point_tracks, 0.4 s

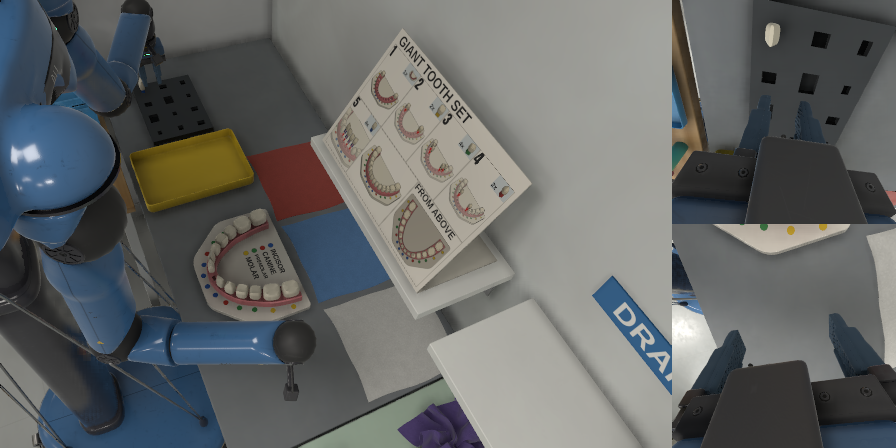R -119 259 1173, -22 25 94, 94 -21 27, 94. L -541 -424 1641, -10 58 81, 90 -29 32, 30. Base. Camera 1252, 10 -57 -81
0: (285.9, 344.0, 1.060)
1: (251.6, 354.4, 1.158)
2: (304.1, 339.4, 1.189)
10: (143.2, 44.1, 1.543)
11: (158.9, 76.6, 1.648)
12: (141.8, 80.1, 1.633)
base: (0.000, 0.000, 0.000)

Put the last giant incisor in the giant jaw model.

0: (285.8, 344.0, 1.060)
1: (251.6, 354.4, 1.158)
2: (304.1, 339.4, 1.189)
10: (130.3, 34.9, 1.570)
11: (146.3, 67.3, 1.676)
12: (129.4, 70.7, 1.660)
